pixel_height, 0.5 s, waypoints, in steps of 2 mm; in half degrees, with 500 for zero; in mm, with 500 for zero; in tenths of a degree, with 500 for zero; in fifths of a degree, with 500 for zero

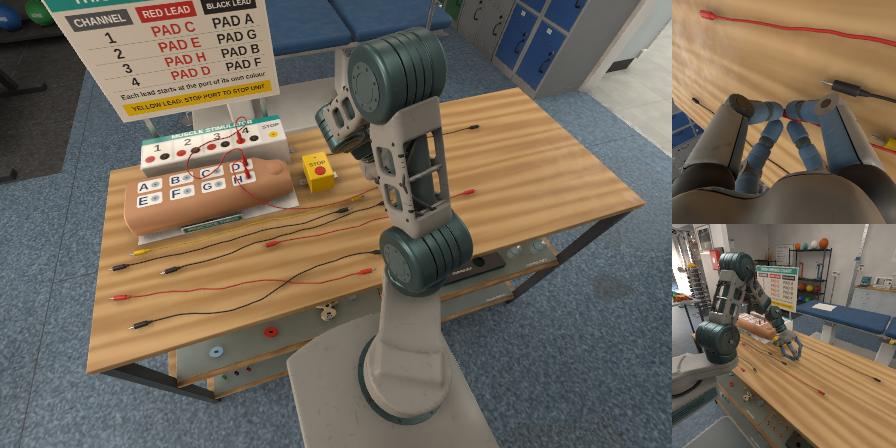R 166 657 607, 51 82 26, -84 41 36, 14, tips 0 -15 156, 17 0 157, 0 18 157, -15 0 155. Base. Head -18 56. Camera 1526, 0 83 56, 100 0 0

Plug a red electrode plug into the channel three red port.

R411178437501503499486t500501500i496500499m500495498r500500500 B500500500 E501500
